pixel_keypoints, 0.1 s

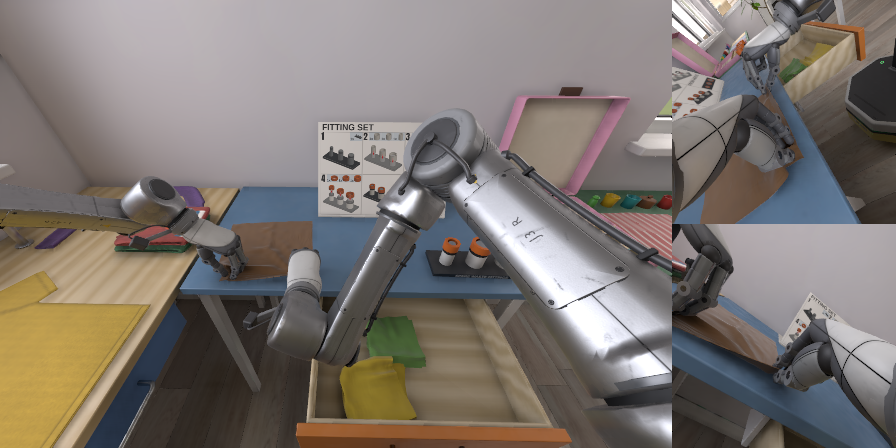R -79 117 616, 0 29 96, 1 -96 29, 0, tips 17 41 135, 26 54 136, 7 54 136, -11 47 60. L -269 121 621, 0 79 62, -100 0 1, 7, tips 17 -39 134, 25 -63 136, 7 -62 135, -11 -43 71. Base. Head 0 38. Camera 1256, 0 -79 -62

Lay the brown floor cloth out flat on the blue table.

R460559500467577498468561502t502516494i498493498m500494497r500499500 L377516502384570502399570502t499507500i500497500m500496500r500500500 B500500500
